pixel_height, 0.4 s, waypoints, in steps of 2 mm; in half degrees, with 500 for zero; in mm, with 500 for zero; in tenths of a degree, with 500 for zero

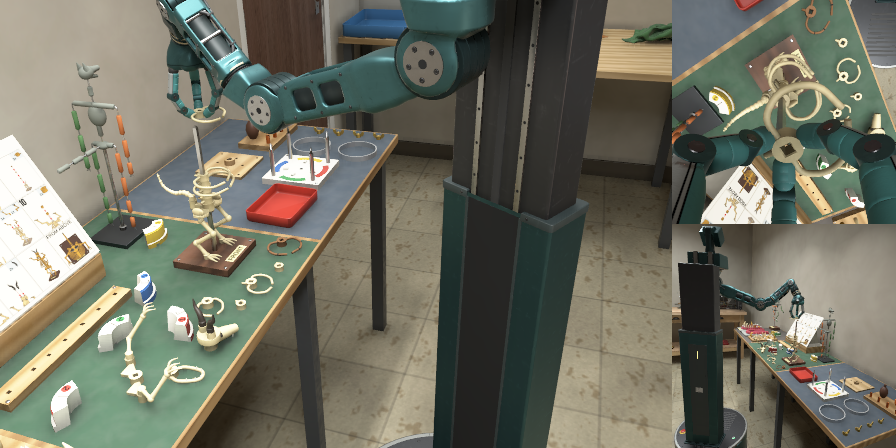R -305 456 1282, 0 100 0, 16 0 -99, 18, tips 0 -16 151, 17 10 151, -14 8 151. Base. Camera 1592, -2 50 87, 100 4 0

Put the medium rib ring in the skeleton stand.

R192116561498500499485t501510495i482483487m513502495 B500500500
